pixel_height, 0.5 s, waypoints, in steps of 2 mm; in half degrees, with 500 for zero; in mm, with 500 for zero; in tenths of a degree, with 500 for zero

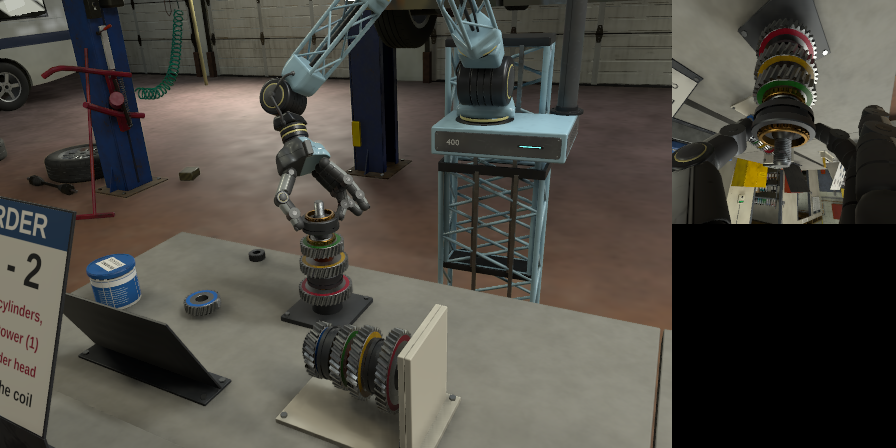R -69 472 1141, 24 82 -52, 91 0 42, 73, tips 0 -50 176, 30 104 173, 0 46 178, -30 96 176. Base. Camera 1628, -3 40 92, 100 7 0

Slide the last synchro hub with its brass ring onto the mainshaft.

R320223568500524500485t500532493i500504497m500452485r500500500 B500500500
